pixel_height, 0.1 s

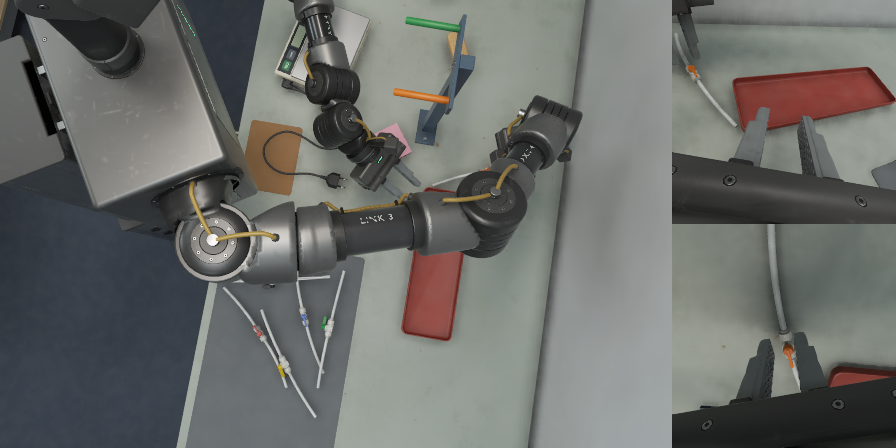R 364 1135 248, -4 100 0, 17 0 -98, 22. L 157 1072 185, 71 50 -50, -58 0 -82, 30. Base. Camera 1175, 1 99 10, 100 -1 0

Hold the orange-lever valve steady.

R495167020500500500500 L408188103 B500500500
